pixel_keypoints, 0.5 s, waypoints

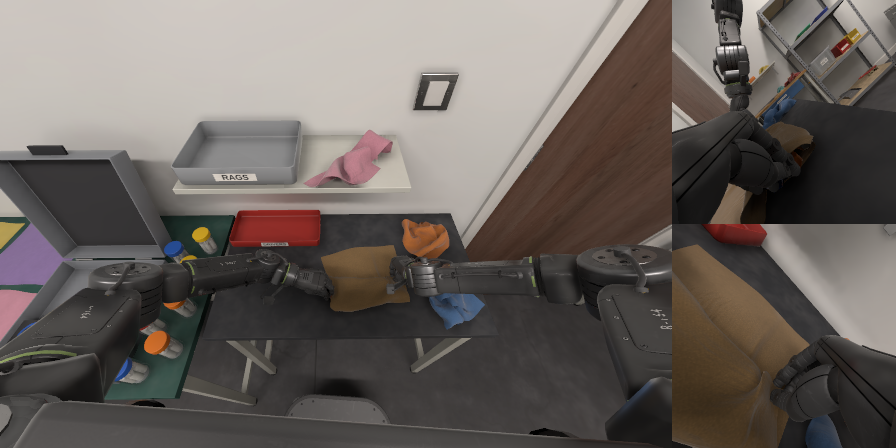R 179 163 750, 1 65 76, -15 -75 64, 0, tips 14 37 102, 18 47 105, 3 45 104, -10 42 102, -24 44 92. L -26 209 719, 46 61 65, -87 19 45, 0, tips 10 -42 103, 18 -37 104, 3 -43 107, -10 -37 101, -23 -39 92. Base. Camera 708, 0 -63 -78

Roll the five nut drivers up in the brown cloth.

R566544504559581504557572504t499495501i499501499m500505501r500507500l499507500 L462574490t503503500i500496501m500499498r500493501l499493500 B499500500
